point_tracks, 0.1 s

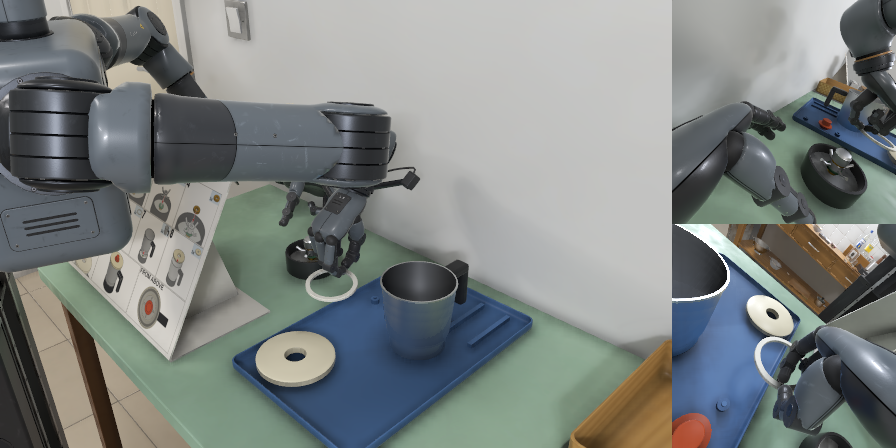R 9 81 1059, 6 90 44, -71 35 -61, 0, tips 17 36 108, 24 53 110, 6 44 66, -13 42 57. L -47 -12 1267, 3 87 -49, -99 9 9, 96, tips 17 13 122, 29 -106 123, 6 -107 125, -13 -40 66. Base. Camera 618, -4 -89 -45
0: (336.6, 206.5, 1.006)
1: (344.5, 268.1, 1.065)
2: (336.3, 272.7, 1.053)
3: (0.017, 0.036, 0.108)
4: (0.024, 0.053, 0.110)
5: (0.006, 0.044, 0.066)
6: (-0.013, 0.042, 0.057)
10: (311.0, 168.5, 1.326)
11: (283.9, 219.6, 1.272)
12: (340.1, 214.4, 1.262)
13: (0.017, 0.013, 0.122)
14: (0.029, -0.106, 0.123)
15: (0.006, -0.107, 0.125)
16: (-0.013, -0.040, 0.066)
base: (0.000, 0.000, 0.000)

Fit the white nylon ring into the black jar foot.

0: (329.1, 190.5, 1.032)
1: (337.8, 252.3, 1.089)
2: (327.7, 255.3, 1.081)
3: (0.018, 0.040, 0.106)
4: (0.024, 0.048, 0.107)
5: (0.006, 0.044, 0.065)
10: (310.9, 168.6, 1.327)
11: (283.9, 219.7, 1.273)
12: (340.1, 214.4, 1.262)
13: (0.016, 0.013, 0.122)
14: (0.029, -0.107, 0.123)
15: (0.006, -0.106, 0.125)
16: (-0.013, -0.041, 0.066)
